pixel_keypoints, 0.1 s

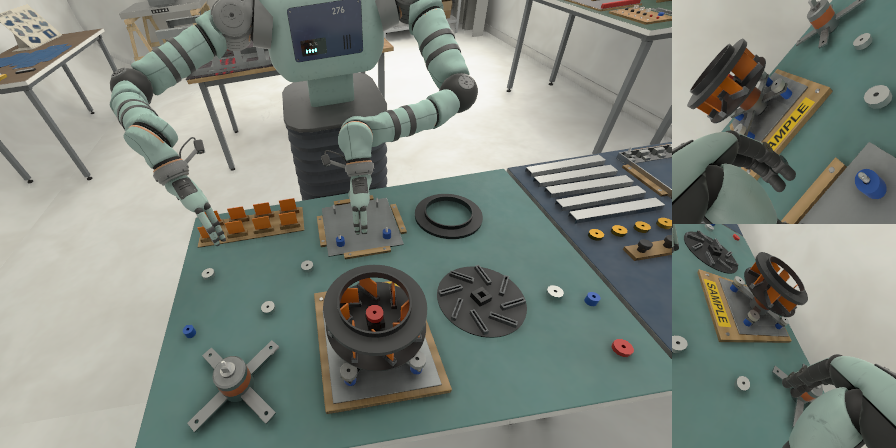R -263 6 730, 11 73 67, 61 49 -63, 81, tips 12 -10 103, 20 89 104, 6 89 105. L 57 -3 843, 10 74 67, -6 -67 74, 40, tips 13 -13 104, 20 -65 105, 5 -65 105. Base. Camera 644, -10 -73 -67

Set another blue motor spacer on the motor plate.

R351433500365486500383521500t500500500i500499500m500500500 L544421474544471480547499473t500500500i500500500m500500500 B500500500
